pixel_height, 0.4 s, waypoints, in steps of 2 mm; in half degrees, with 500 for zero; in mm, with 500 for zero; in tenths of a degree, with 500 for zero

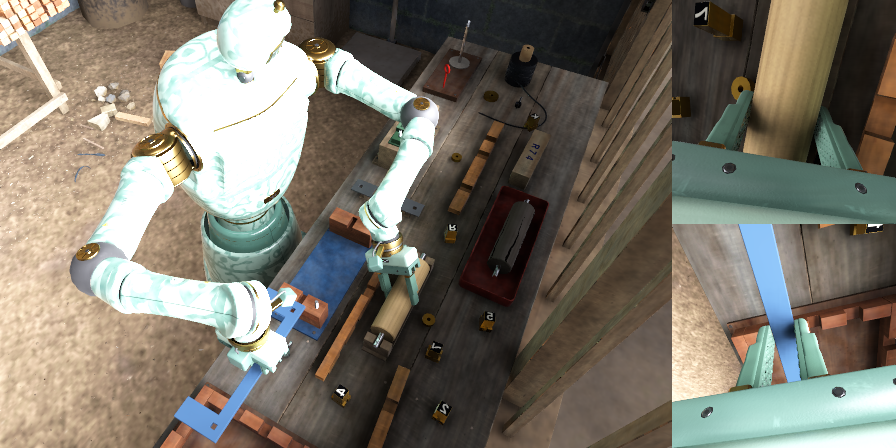R -139 855 329, 0 100 -1, 87 0 -49, 21. L 150 992 536, 26 81 -53, -75 51 41, 57. Base. Camera 1833, 0 80 60, 100 0 0

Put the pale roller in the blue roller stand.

R258361489500500500479 L402289437500500500490 B500500500
